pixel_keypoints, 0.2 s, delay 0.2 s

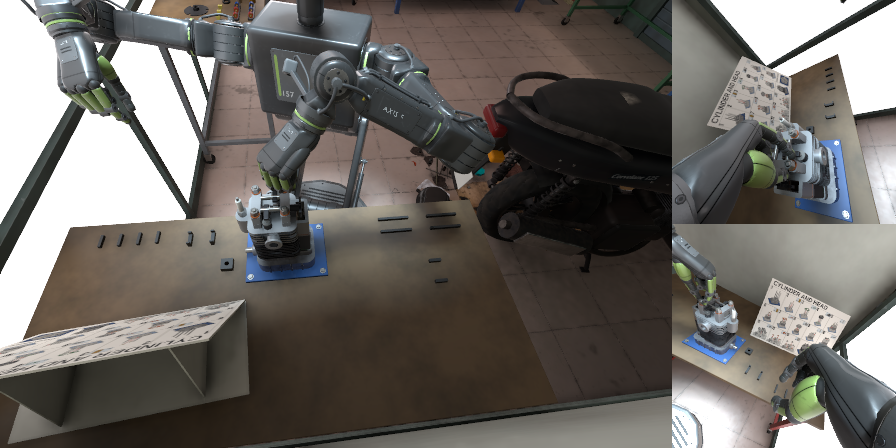R -414 -223 618, 21 51 83, 12 83 -54, 11, tips 15 28 124, 15 66 126, 7 43 74, -10 40 66, -21 39 59. L -103 -78 613, -2 55 83, 81 -48 34, 0, tips 3 -38 125, 27 -57 125, 7 -45 69, -10 -41 63, -21 -40 57. Base. Camera 1498, 3 -55 -83

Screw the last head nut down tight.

R236244500293322503289340497t501500500i500500500m500500500r500500500l500501499 L439367500454434502441443498t514506500i489494500m500500499r500500500l500500500 B500500500
